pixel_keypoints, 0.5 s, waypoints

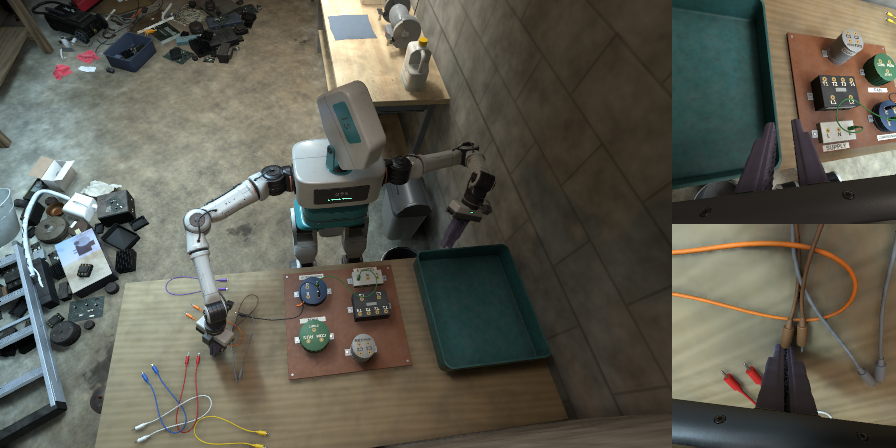R -447 471 1317, -23 73 64, 85 47 -22, 2. L 406 73 1314, -34 83 43, -88 -13 -45, 20. Base. Camera 1411, 6 -51 -86

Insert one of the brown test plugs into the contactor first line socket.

R376658502373681503375685504 B500500500
